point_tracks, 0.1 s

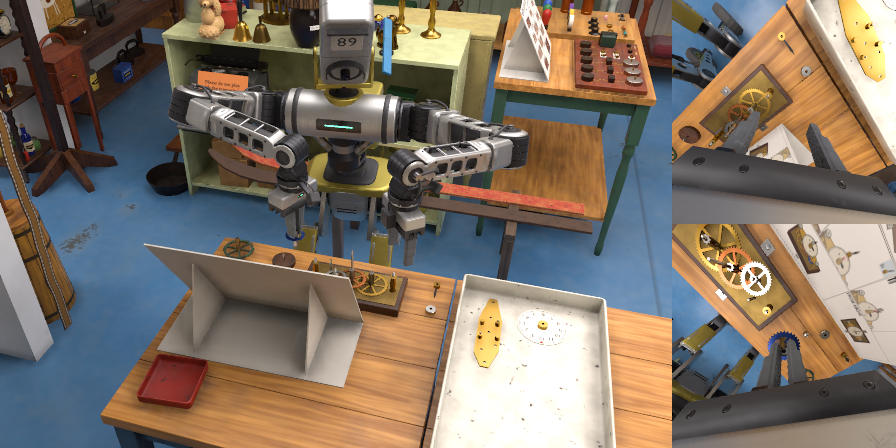R -95 13 1478, 0 80 59, -66 45 -60, 10. L 141 56 1388, 0 80 59, 36 55 -75, 66. Base. Camera 1049, 0 -80 -59
0: (291.8, 185.0, 1.407)
1: (298.4, 225.6, 1.487)
2: (289.3, 231.4, 1.469)
10: (402.9, 203.3, 1.317)
11: (408.5, 260.4, 1.356)
12: (391.1, 237.4, 1.421)
base: (0.000, 0.000, 0.000)

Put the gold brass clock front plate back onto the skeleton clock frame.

0: (314.6, 185.6, 1.401)
1: (318.6, 227.3, 1.478)
2: (312.7, 231.2, 1.466)
10: (429.6, 211.7, 1.303)
11: (438.0, 267.9, 1.345)
12: (412.3, 246.7, 1.403)
